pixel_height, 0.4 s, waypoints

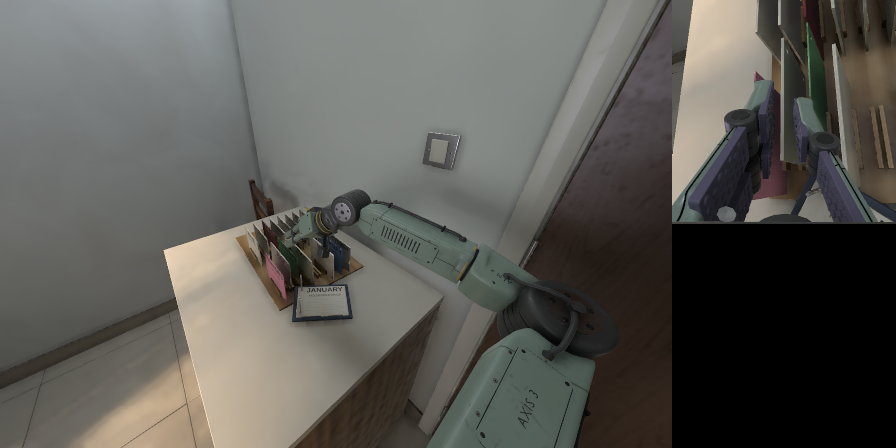R -124 369 549, -64 63 44, 75 39 54, 14. Base. Camera 552, 0 50 86, 100 0 0

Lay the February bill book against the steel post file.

R266232144530501465500 B500500500
